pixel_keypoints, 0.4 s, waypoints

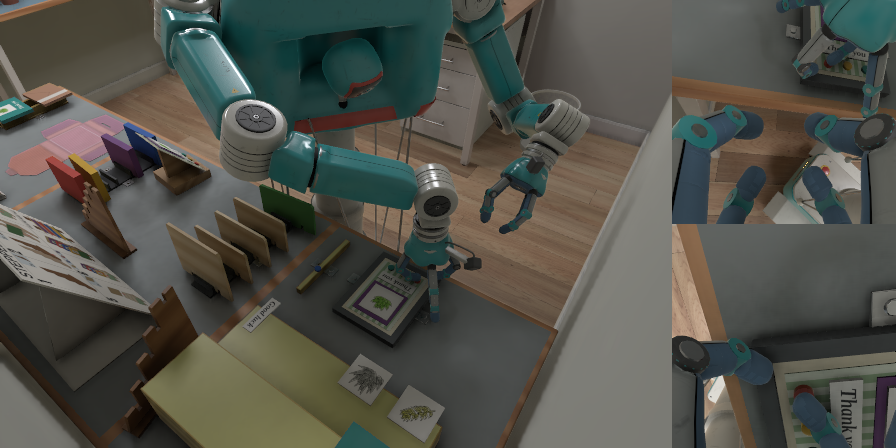R 171 104 862, 9 72 68, -100 6 6, 22, tips 0 -18 111, 96 0 108, 0 17 111, -92 0 112. L 301 -4 854, -53 84 9, -76 -43 -50, 39, tips 0 26 123, 26 0 123, 0 -26 123, -27 0 123. Camera 691, -3 -73 -68

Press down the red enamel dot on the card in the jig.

R582493475592564474567565477i500500500m500504503r496500496 L694414499650486501666504498t500500500i500500500m500500500r500500500
